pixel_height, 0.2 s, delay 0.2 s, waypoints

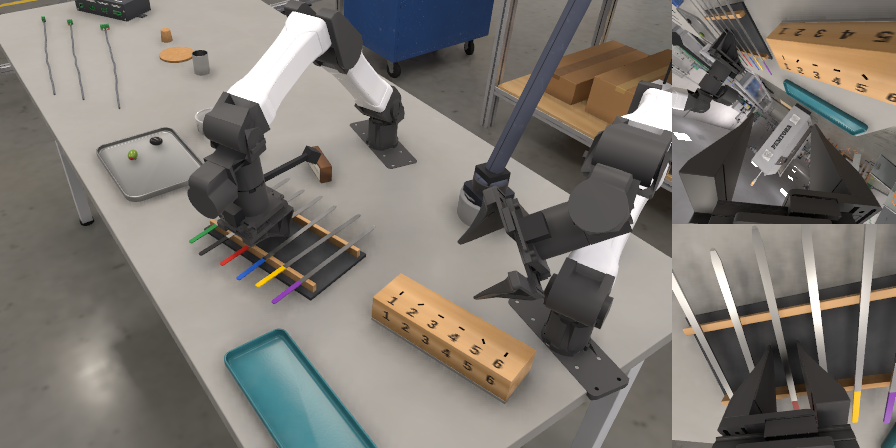R -94 698 849, 9 99 11, 76 0 -65, 32. L 188 561 601, -85 52 9, 20 48 -86, 75. Camera 718, 1 63 78, 100 -1 0

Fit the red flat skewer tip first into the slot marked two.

R278226020500501500468 L474266157500499499500
